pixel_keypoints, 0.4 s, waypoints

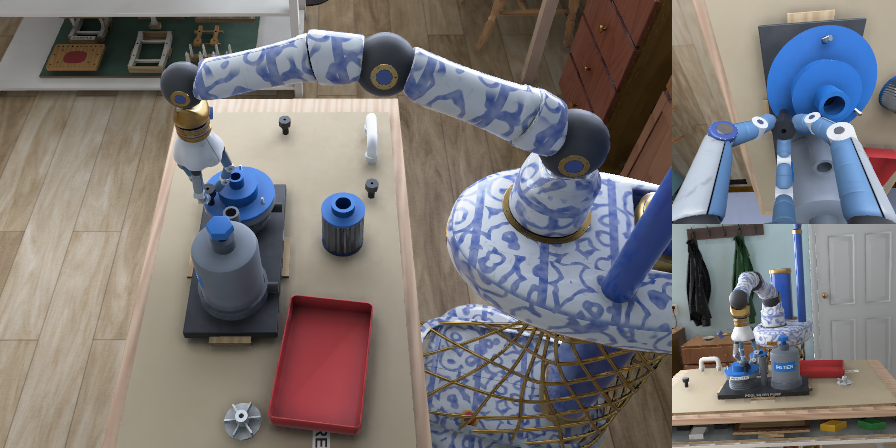R -247 -68 1222, 0 62 78, 84 43 -34, 22, tips 0 -19 146, 16 10 146, -17 10 146. Base. Camera 1874, 0 -62 -78

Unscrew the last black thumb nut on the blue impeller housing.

R362380501365446495379447506t500515493i482487489m520489489 B500500500
